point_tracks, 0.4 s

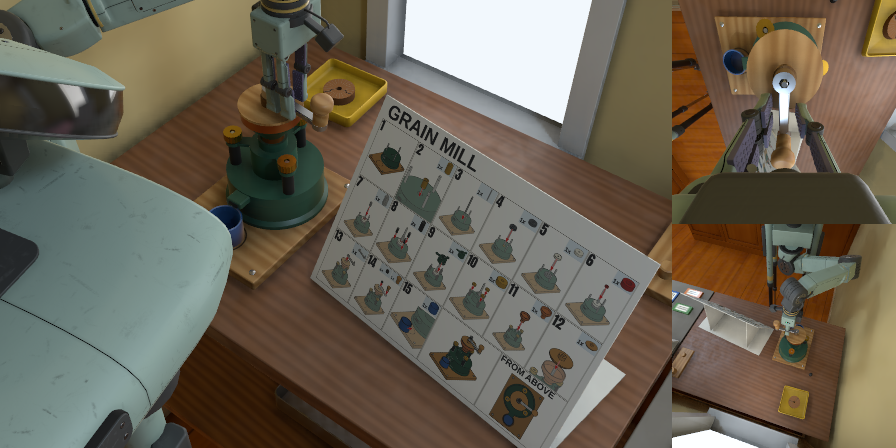R -64 -180 1224, 1 69 73, 61 -58 54, 30. Base. Camera 1004, -1 -68 -73
0: (285.4, 21.6, 1.137)
1: (278.0, 103.6, 1.211)
2: (300.6, 86.0, 1.238)
base: (0.000, 0.000, 0.000)

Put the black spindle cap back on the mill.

0: (280.7, -8.7, 1.122)
1: (271.9, 76.4, 1.195)
2: (298.0, 58.9, 1.222)
